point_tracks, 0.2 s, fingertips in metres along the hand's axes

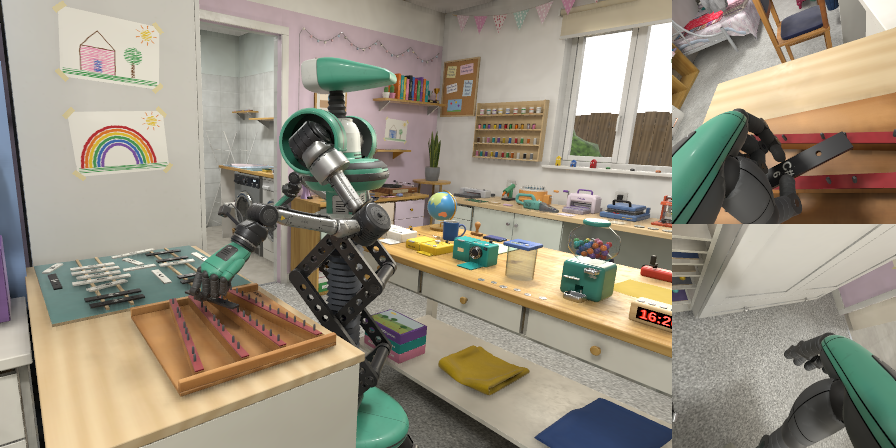R -216 7 1810, 24 94 25, -93 15 33, 96, tips 15 -12 123, 21 106 124, 4 106 125, -13 107 122, -28 104 102. L -279 168 941, -23 92 32, 55 -15 82, 8, tips 18 -31 107, 18 -62 109, 6 -45 63, -10 -43 56, -22 -42 51. Base. Camera 442, 3 -98 -20
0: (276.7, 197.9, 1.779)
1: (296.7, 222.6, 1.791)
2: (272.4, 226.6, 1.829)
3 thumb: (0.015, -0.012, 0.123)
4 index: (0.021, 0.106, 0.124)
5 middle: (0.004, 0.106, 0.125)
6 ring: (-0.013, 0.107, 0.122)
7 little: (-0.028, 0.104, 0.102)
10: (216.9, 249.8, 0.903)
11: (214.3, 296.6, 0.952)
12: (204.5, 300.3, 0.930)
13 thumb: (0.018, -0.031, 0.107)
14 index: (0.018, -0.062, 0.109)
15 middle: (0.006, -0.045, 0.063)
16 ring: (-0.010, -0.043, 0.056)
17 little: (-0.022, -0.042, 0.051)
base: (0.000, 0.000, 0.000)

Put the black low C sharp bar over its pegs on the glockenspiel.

10: (219.0, 251.8, 0.886)
11: (212.9, 300.4, 0.929)
12: (206.7, 303.5, 0.911)
13 thumb: (0.018, -0.040, 0.101)
14 index: (0.020, -0.051, 0.103)
16 ring: (-0.010, -0.043, 0.055)
